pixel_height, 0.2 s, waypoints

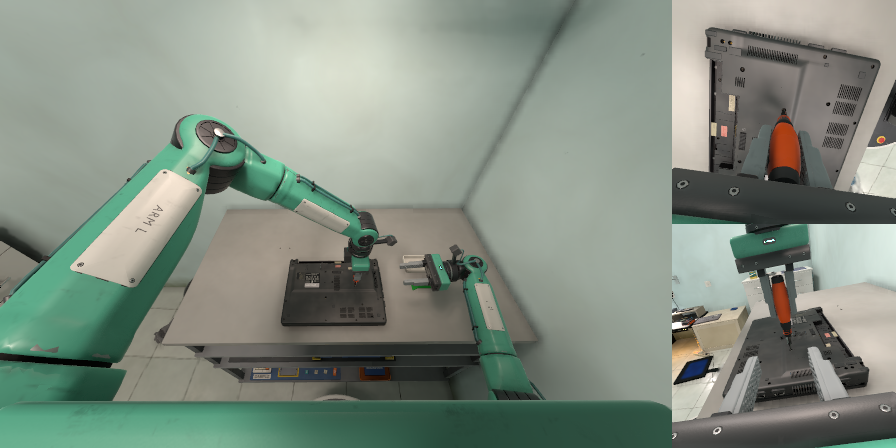R 226 641 391, -99 12 -1, -1 0 100, 50. L 68 633 392, 0 100 0, 0 0 -100, 26. Base. Head 0 46. Camera 759, 0 72 69, 100 0 0

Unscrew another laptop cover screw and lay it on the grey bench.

R404273118 L356271128500523500474 B500500500
